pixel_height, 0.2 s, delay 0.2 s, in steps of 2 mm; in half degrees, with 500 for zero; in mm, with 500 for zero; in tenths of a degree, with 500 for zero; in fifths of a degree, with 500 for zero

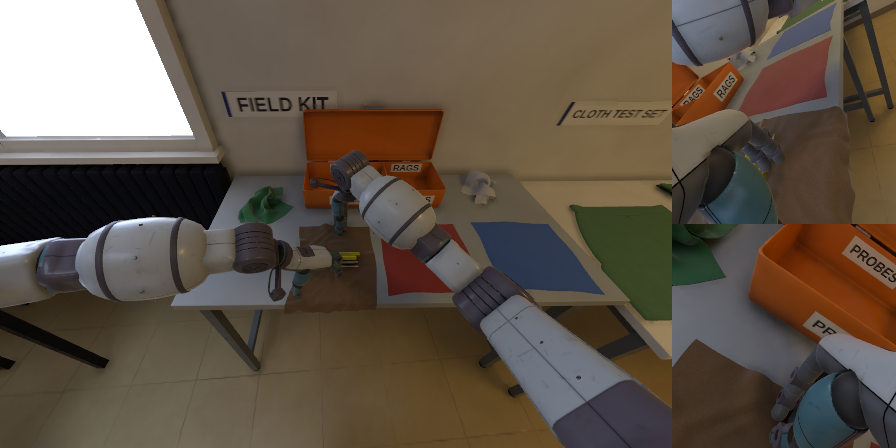R 13 605 582, -1 92 -39, -1 39 92, 4, tips 22 45 153, 30 69 154, 5 70 155. L -51 593 362, 2 100 5, -84 4 -54, 105, tips 22 4 153, 30 -121 155, 6 -122 155. Base. Head 0 45. Camera 1448, 0 71 71, 100 0 0

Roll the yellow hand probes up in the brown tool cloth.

R339228420500500500502t500500499i501506501m501500500 L317278433503504502499t500501500i500502500 B500500500
